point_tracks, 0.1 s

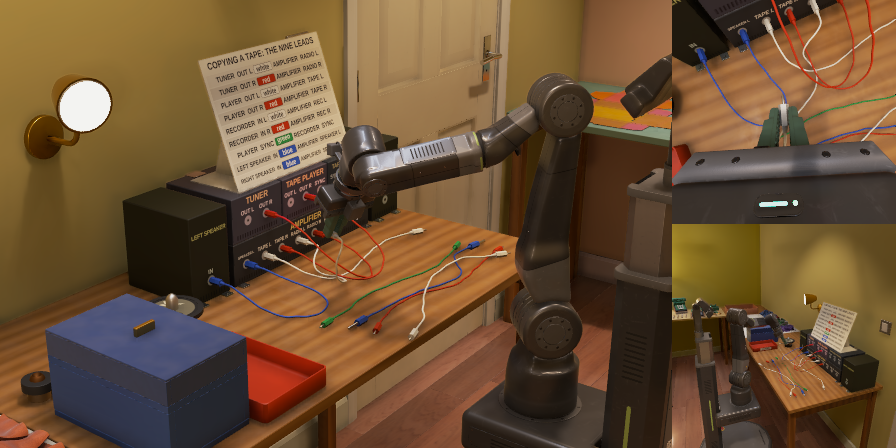R -6 11 2135, -27 67 70, 83 -21 52, 11. Base. Camera 1738, -1 -94 -35
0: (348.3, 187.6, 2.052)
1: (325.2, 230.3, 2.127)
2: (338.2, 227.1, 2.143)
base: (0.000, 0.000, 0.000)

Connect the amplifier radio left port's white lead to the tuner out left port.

0: (325.9, 181.5, 2.077)
1: (303.0, 224.3, 2.150)
2: (310.5, 221.9, 2.162)
